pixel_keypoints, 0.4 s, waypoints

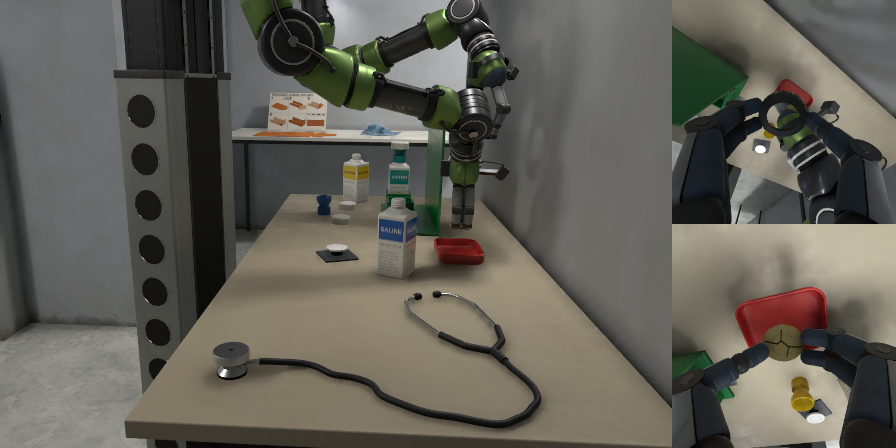R 252 4 1104, -1 97 25, -18 25 -95, 30, tips 0 -23 129, 12 24 131, -12 24 130. L 299 -193 1113, -1 97 25, 44 23 -87, 46, tips 0 32 145, 12 -31 147, -12 -31 146. Base. Camera 344, 1 -97 -25

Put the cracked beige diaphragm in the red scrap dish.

R626434509622517502623524515t500503499i500497499m500497499 L649267500652360506636356494t500488497i500510498m500511498 B500500500
